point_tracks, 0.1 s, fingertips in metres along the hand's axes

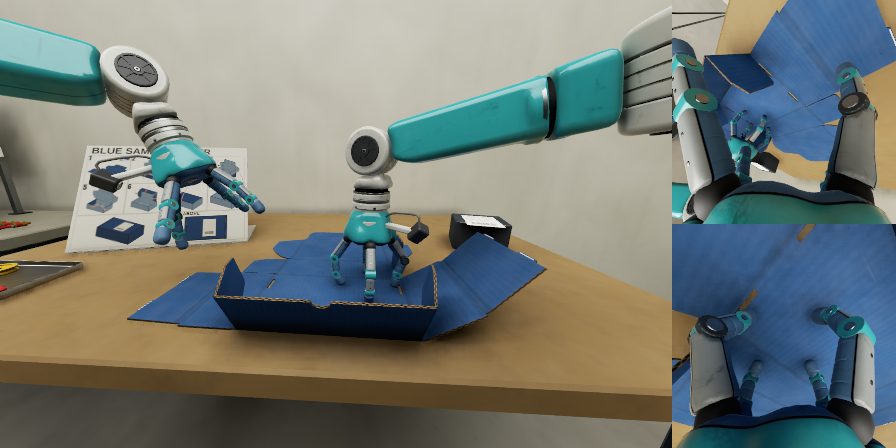R 55 98 394, -1 97 25, -100 -3 8, 78, tips 0 -46 123, 46 0 123, 0 45 123, -46 0 123. L -182 2 347, 42 89 19, -90 39 18, 126, tips 0 73 123, 96 0 109, 0 -73 123, -96 0 109. Base. Head 0 14. Camera 207, 0 -97 -25
0: (369.5, 211.9, 0.364)
1: (394.7, 280.2, 0.390)
2: (338.6, 277.6, 0.398)
3 thumb: (0.000, -0.046, 0.123)
4 index: (0.046, 0.000, 0.123)
5 middle: (0.000, 0.045, 0.123)
6 ring: (-0.046, 0.000, 0.123)
10: (174.7, 150.8, 0.325)
11: (180.8, 241.8, 0.361)
12: (257.1, 205.5, 0.334)
13 thumb: (0.000, 0.073, 0.123)
14 index: (0.096, 0.000, 0.109)
15 middle: (0.000, -0.073, 0.123)
16 ring: (-0.096, 0.000, 0.109)
base: (0.000, 0.000, 0.000)
head: (0.001, 0.249)

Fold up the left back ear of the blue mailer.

0: (369.5, 219.1, 0.368)
1: (395.0, 286.4, 0.393)
2: (339.1, 283.9, 0.401)
4 index: (0.045, 0.000, 0.124)
5 middle: (0.000, 0.045, 0.122)
6 ring: (-0.054, 0.000, 0.124)
10: (179.3, 153.3, 0.332)
11: (186.5, 240.7, 0.366)
12: (255.4, 209.7, 0.343)
13 thumb: (0.000, 0.062, 0.123)
14 index: (0.095, 0.000, 0.109)
15 middle: (0.000, -0.062, 0.123)
16 ring: (-0.095, 0.000, 0.109)
